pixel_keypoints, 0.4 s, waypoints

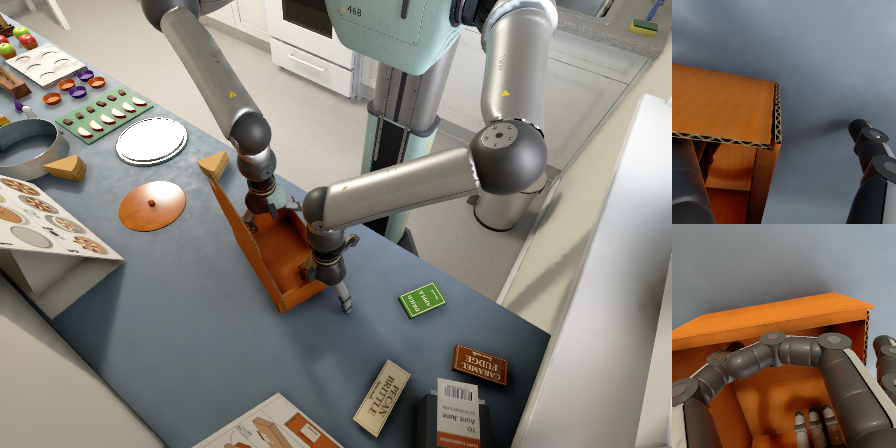R -167 -8 915, -4 49 87, 88 -40 27, 110, tips 0 -43 145, 23 -22 98, 0 85 141, -23 103 129. L -20 153 861, -1 60 80, 66 61 -45, 117, tips 0 69 145, 23 -66 147, 0 -66 147, -23 -65 147. Base. Camera 1672, 3 -58 -81

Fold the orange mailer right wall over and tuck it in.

R422461492406517490449484494t500500500i500500500m500500500r500500499 L490553512515622506473568510t500500500i500507502m500500500r500498500 B500500500
